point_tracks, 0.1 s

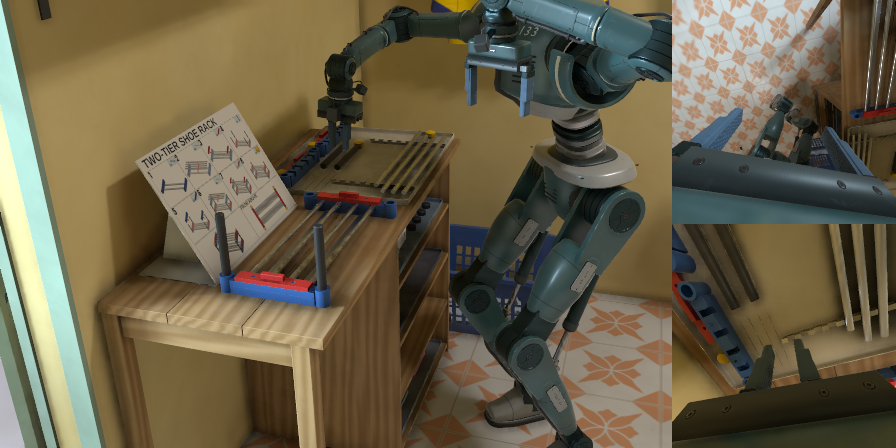R 9 -210 2072, -2 90 44, 88 23 -42, 29. L 306 -227 1485, 6 90 42, -70 -27 67, 110. Base. Camera 784, -5 -91 -42
0: (339.3, 99.8, 2.019)
1: (330.3, 141.9, 2.082)
2: (346.4, 145.3, 2.062)
10: (498.6, 39.5, 1.435)
11: (468.9, 97.5, 1.529)
12: (526.1, 108.8, 1.442)
base: (0.000, 0.000, 0.000)

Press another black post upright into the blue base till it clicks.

0: (333.3, 102.2, 2.049)
1: (327.7, 141.4, 2.125)
2: (343.9, 144.3, 2.107)
10: (498.5, 39.5, 1.435)
11: (468.8, 97.6, 1.529)
12: (526.0, 108.9, 1.442)
